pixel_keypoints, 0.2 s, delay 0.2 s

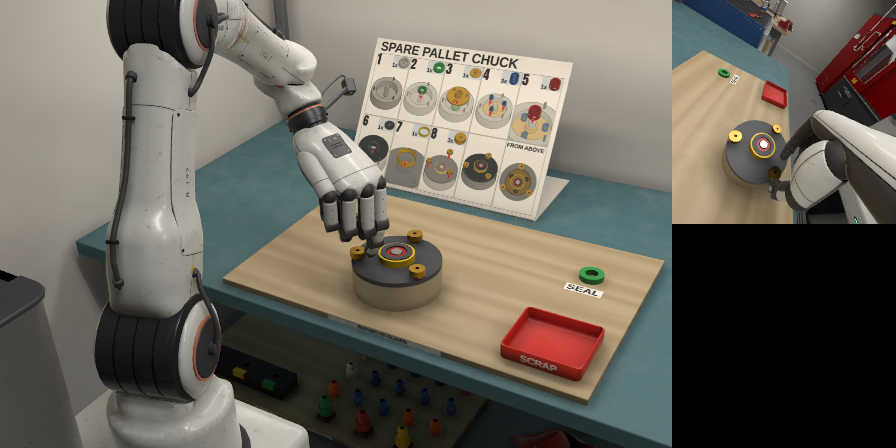R 35 23 1328, 7 87 49, 61 36 -71, 22, tips 21 36 176, 21 97 178, 9 62 105, -14 57 93, -30 56 84. Base. Camera 776, -6 -87 -49

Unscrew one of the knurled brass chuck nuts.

R516421503523513503518530502t500500500i500500500m500500500r500500500l500501499 B500500500
